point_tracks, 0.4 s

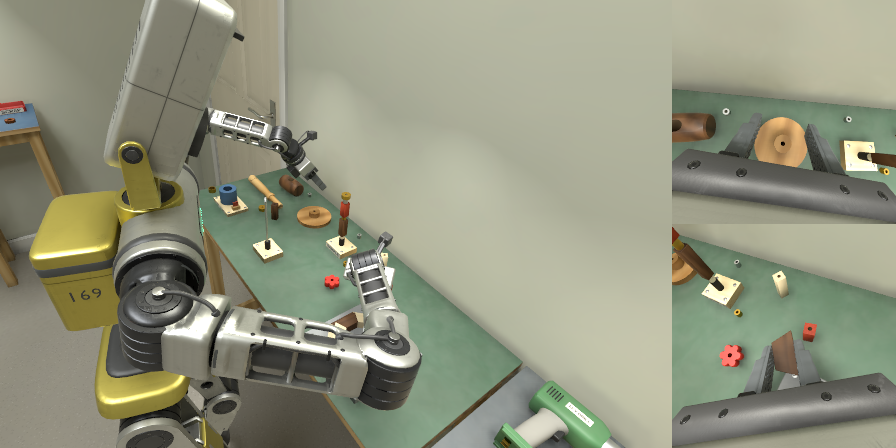R 89 141 996, 13 26 96, 96 22 -19, 27. L -60 -140 1280, 48 50 72, 47 55 -69, 58. Base. Camera 780, 7 -81 -59
0: (368.1, 271.8, 0.881)
1: (361.3, 276.3, 1.000)
2: (379.3, 280.8, 0.992)
10: (296.2, 157.4, 1.193)
11: (322.0, 185.9, 1.253)
12: (311.5, 174.7, 1.307)
base: (0.000, 0.000, 0.000)

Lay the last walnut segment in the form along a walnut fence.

0: (382.1, 283.9, 0.850)
1: (366.7, 288.2, 0.965)
2: (380.7, 288.7, 0.967)
10: (296.3, 157.4, 1.193)
11: (322.0, 185.9, 1.252)
12: (311.5, 174.6, 1.306)
